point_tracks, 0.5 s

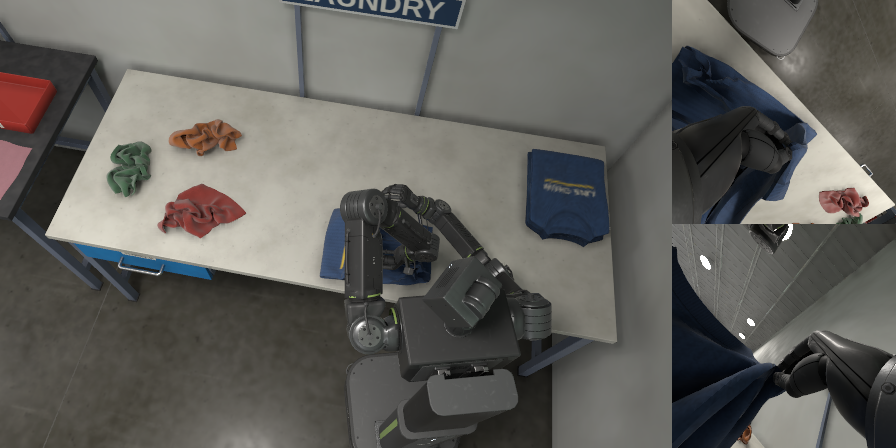R 158 -86 1717, -96 -6 28, -22 -48 -85, 0, tips 15 38 102, 16 51 106, 3 49 106, -10 42 103, -23 43 92. L 115 115 1615, -96 -6 28, -22 -48 -85, 0, tips 15 -39 101, 18 -50 106, 4 -48 105, -10 -43 102, -24 -45 92. Base. Camera 2467, 2 -45 -89
0: (418.3, 199.1, 1.684)
1: (382.6, 199.0, 1.726)
2: (381.8, 195.8, 1.709)
3: (0.015, 0.038, 0.102)
4: (0.016, 0.051, 0.106)
5: (0.003, 0.049, 0.106)
6: (-0.010, 0.042, 0.103)
7: (-0.023, 0.043, 0.092)
10: (409.8, 262.6, 1.582)
11: (371.1, 258.2, 1.607)
12: (372.1, 260.9, 1.624)
13: (0.015, -0.039, 0.101)
14: (0.018, -0.050, 0.106)
15: (0.004, -0.048, 0.105)
16: (-0.010, -0.043, 0.102)
17: (-0.024, -0.045, 0.092)
base: (0.000, 0.000, 0.000)

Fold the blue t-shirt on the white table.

0: (419.3, 200.0, 1.689)
1: (383.5, 199.2, 1.727)
2: (382.9, 196.1, 1.710)
3: (0.016, 0.052, 0.096)
4: (0.016, 0.035, 0.100)
5: (0.004, 0.042, 0.103)
6: (-0.010, 0.042, 0.102)
10: (411.1, 263.6, 1.587)
11: (372.5, 258.6, 1.608)
12: (373.3, 261.3, 1.625)
13: (0.015, -0.052, 0.095)
14: (0.017, -0.037, 0.101)
15: (0.004, -0.043, 0.103)
16: (-0.010, -0.044, 0.102)
17: (-0.024, -0.046, 0.092)
